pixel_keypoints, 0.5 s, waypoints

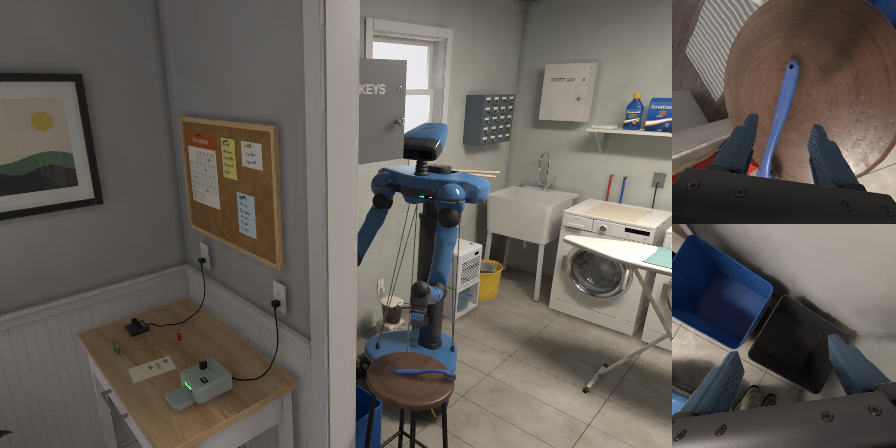R -173 328 2192, -23 97 0, -97 -23 4, 94. L 317 491 1804, -17 96 -21, 16 24 96, 56. Camera 1770, 0 -95 -30

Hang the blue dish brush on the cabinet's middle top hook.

R470562500 L588668454575699484574712483
